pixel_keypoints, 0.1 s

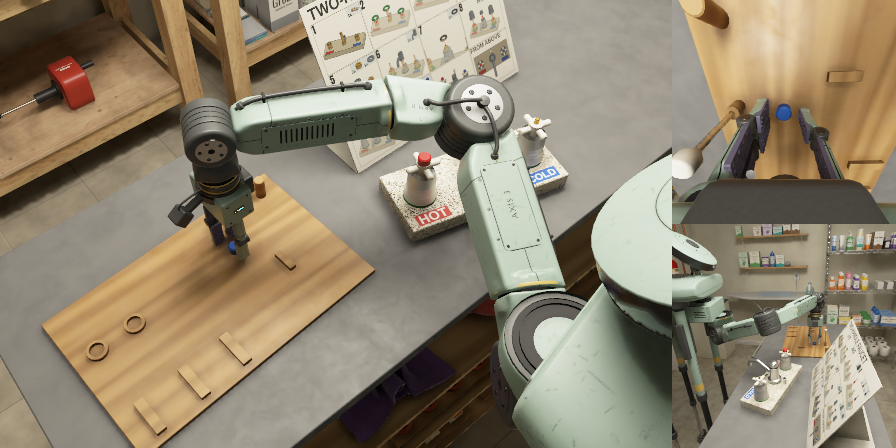R -165 26 1114, 1 59 80, 66 60 -46, 38. Base. Camera 943, -1 -60 -80

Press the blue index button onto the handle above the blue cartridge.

R387457506392518500403535511 B500500500
